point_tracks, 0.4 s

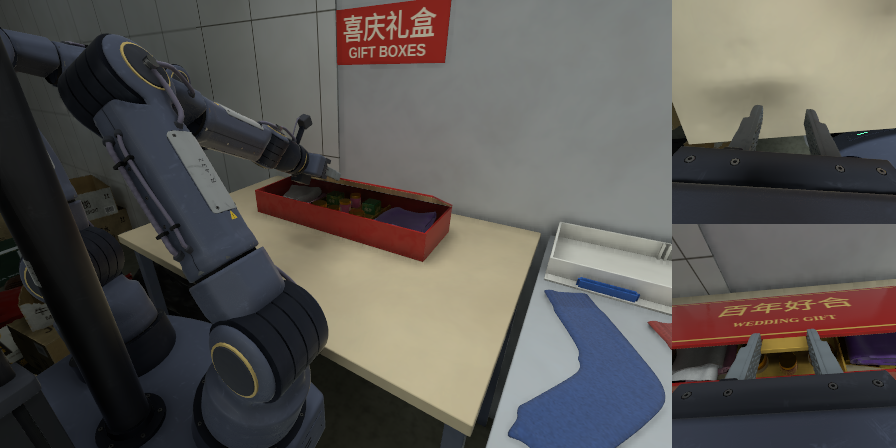R -24 -129 872, 51 12 85, 82 23 -53, 50. L -345 -118 845, 9 87 49, 70 29 -65, 46. Base. Camera 433, -3 -90 -44
0: (297.5, 160.2, 0.770)
1: (315.0, 171.1, 0.890)
2: (336.7, 175.2, 0.854)
10: (182.9, 127.9, 0.786)
11: (203.6, 178.8, 0.823)
12: (192.1, 173.4, 0.866)
base: (0.000, 0.000, 0.000)

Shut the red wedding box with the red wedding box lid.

0: (294.3, 180.1, 0.776)
1: (313.0, 188.0, 0.895)
2: (332.8, 192.5, 0.861)
10: (182.8, 128.0, 0.786)
11: (203.5, 178.8, 0.823)
12: (192.0, 173.4, 0.866)
